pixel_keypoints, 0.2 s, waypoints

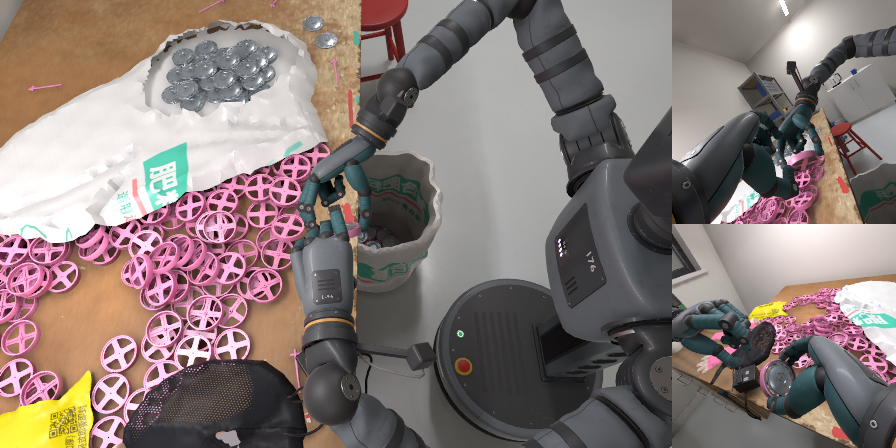R 4 2 688, 9 97 22, -100 8 4, 57, tips 15 9 124, 24 81 126, 6 82 125, -10 43 56, -22 42 50. L 4 24 629, 3 -30 95, 12 95 30, 28, tips 16 -17 107, 16 -77 108, 6 -43 74, -10 -40 66, -21 -39 59. Camera 1511, -6 -46 -88

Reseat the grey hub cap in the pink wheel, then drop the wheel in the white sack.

R495385500521497501482502500t503534494i498483498m500484497r500500500l500500500 L501570488505551492501499495t500502500i500499500m500500500r500500500l500500499
